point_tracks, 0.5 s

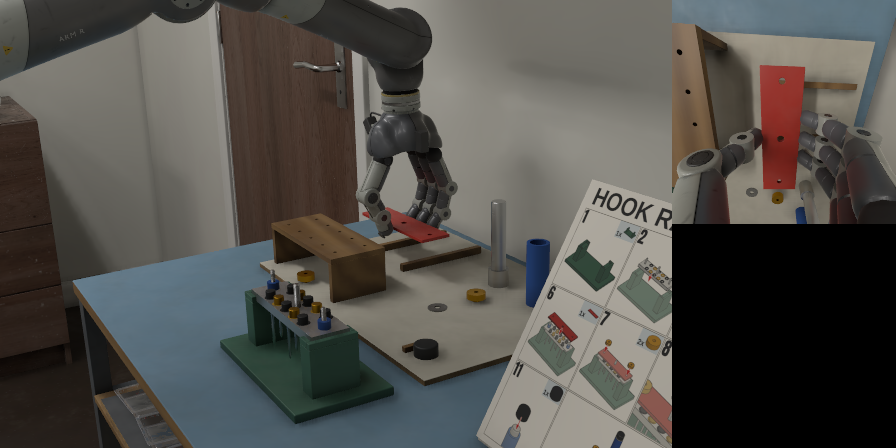R 112 -9 1510, 7 95 32, 89 -20 42, 45, tips 0 -39 176, 30 28 178, 0 29 178, -30 29 178. Base. Camera 540, -5 -95 -31
0: (401.9, 143.9, 1.472)
1: (387.9, 221.4, 1.496)
2: (422.7, 213.2, 1.523)
3: (0.000, -0.039, 0.176)
4: (0.030, 0.028, 0.178)
5: (0.000, 0.029, 0.178)
6: (-0.030, 0.029, 0.178)
base: (0.000, 0.000, 0.000)

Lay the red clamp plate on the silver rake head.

0: (380.7, 129.9, 1.357)
1: (370.0, 213.1, 1.385)
2: (399.5, 206.5, 1.405)
3: (0.000, -0.024, 0.172)
4: (0.030, 0.019, 0.176)
5: (0.000, 0.021, 0.176)
6: (-0.030, 0.021, 0.176)
